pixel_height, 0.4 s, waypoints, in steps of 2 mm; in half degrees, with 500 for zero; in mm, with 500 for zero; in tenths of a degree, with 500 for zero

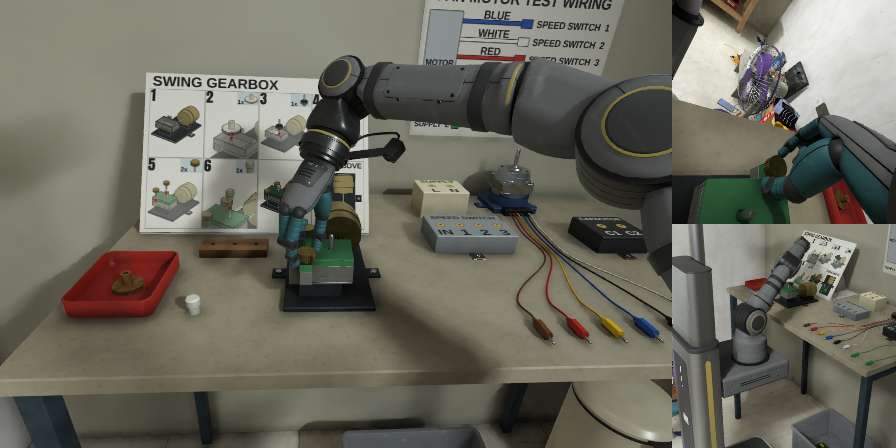R -29 240 425, 0 100 0, -56 0 -83, 17, tips 13 19 104, 13 60 105, 6 36 62. Base. Camera 1179, 2 42 91, 100 -4 0

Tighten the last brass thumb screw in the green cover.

R304251469500500500495t500500500i500494500m500500500 B500500500
